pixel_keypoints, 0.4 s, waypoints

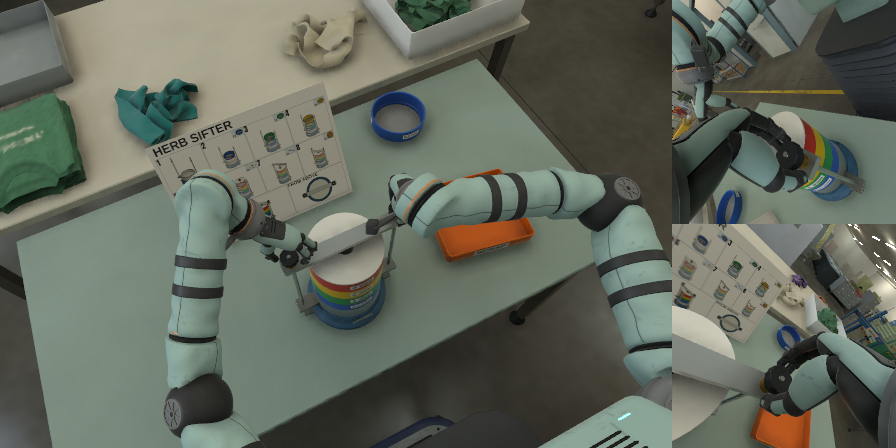R 113 -27 860, 3 47 88, -8 -88 47, 38, tips 13 14 104, 18 65 105, 3 65 105. L -82 59 821, 4 47 88, -100 0 4, 38, tips 12 -14 104, 17 -64 106, 3 -65 105. Base. Camera 1062, -3 -46 -89

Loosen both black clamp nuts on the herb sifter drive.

R567421498559494501561458497t500500500i500500500m500500500 L443501498435544502470553496t500500500i500500500m500500500 B500500500
